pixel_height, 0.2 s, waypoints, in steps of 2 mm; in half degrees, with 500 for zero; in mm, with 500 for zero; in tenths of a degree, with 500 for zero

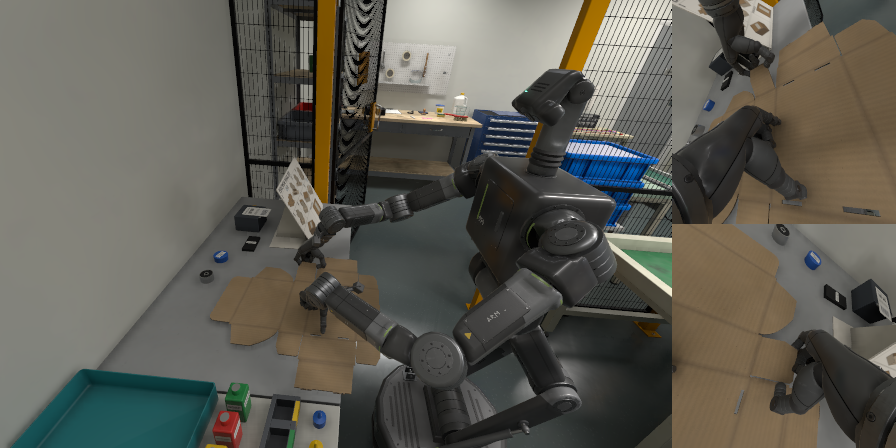R -51 692 876, 19 98 -7, -92 21 33, 25, tips 16 19 106, 16 76 108, 6 43 74, -10 40 66, -22 39 60. L -18 711 674, -1 100 0, 28 0 -96, 74, tips 15 14 121, 15 -105 124, 6 -43 75, -10 -41 66, -22 -39 60. Base. Camera 1523, 3 49 87, 100 -5 0

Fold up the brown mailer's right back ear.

R310268425500499500498t500500500i501496498m500500501r500500500l500500500 L318317399500500499485t499494502i500497498m500500500r500500500l500500500 B500500500
